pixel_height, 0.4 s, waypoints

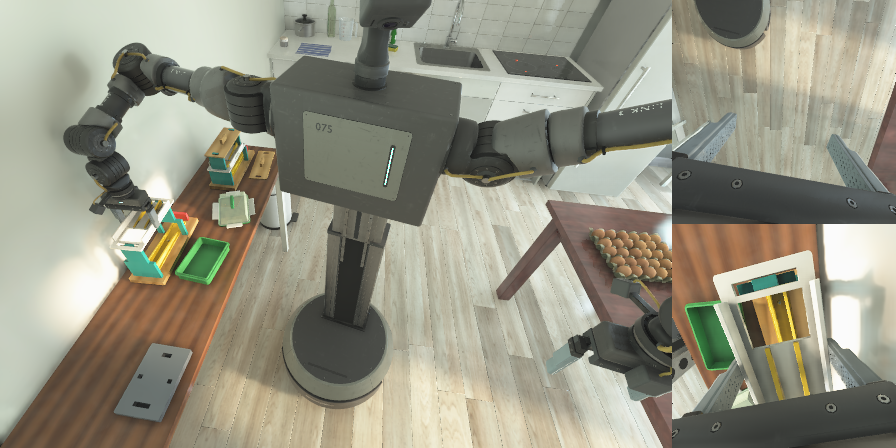R -577 738 682, 0 100 0, -100 0 7, 94. L 435 504 165, 0 100 0, 95 0 -31, 110. Base. Camera 936, 4 72 69, 100 -5 0

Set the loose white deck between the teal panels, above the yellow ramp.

R140223187500500500490 L594377432 B500500500
